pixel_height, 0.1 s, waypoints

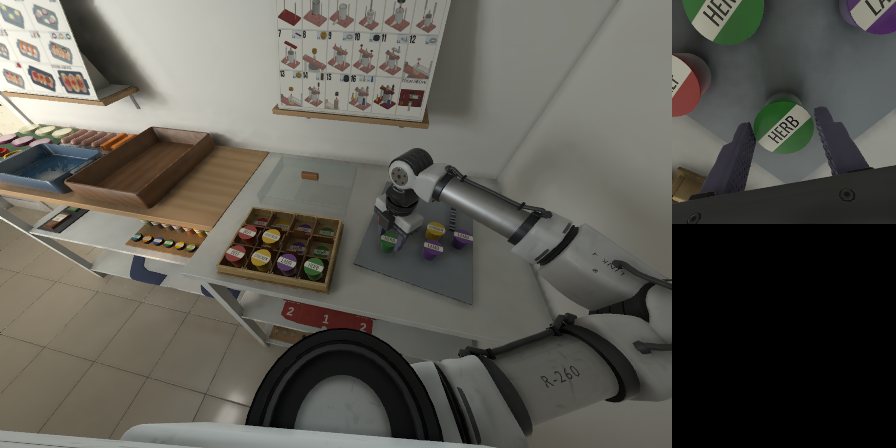R 146 482 365, 1 100 0, 56 0 -83, 53. Base. Camera 534, 0 76 65, 100 0 0

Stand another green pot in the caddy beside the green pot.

R389238052499499501493 B501500500
